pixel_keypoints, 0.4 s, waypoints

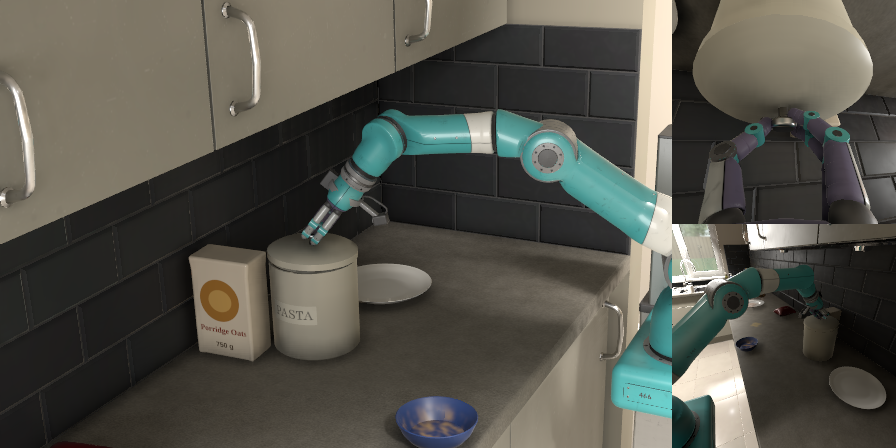R -40 17 1861, -56 72 41, -23 33 -91, 15, tips 0 -18 122, 10 10 123, -10 13 123. Camera 846, -4 -94 -33

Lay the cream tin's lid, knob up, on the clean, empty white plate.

R535415502498487499495493506t500514495i500489495m500489496
